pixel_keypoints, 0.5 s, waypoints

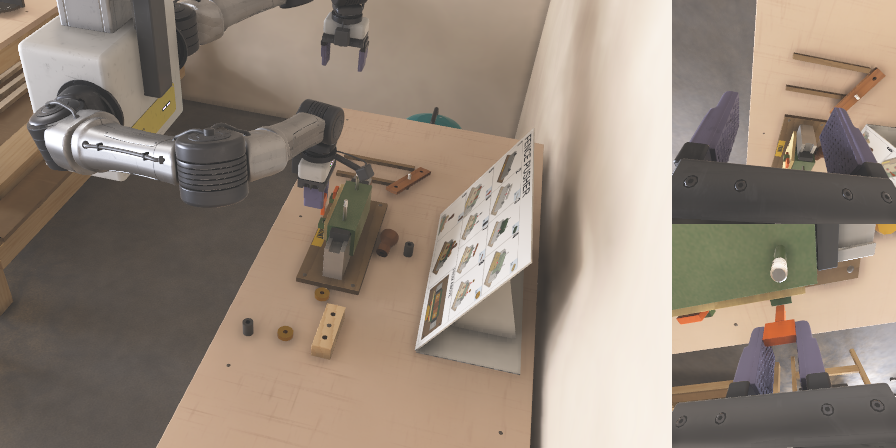R -40 -54 1406, -6 78 63, -25 60 -76, 23. L 18 -382 1642, -6 77 63, 97 20 -15, 75. Base. Camera 989, 6 -77 -63

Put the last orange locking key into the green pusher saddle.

R482387503481457497478466509 L510182500 B500500500
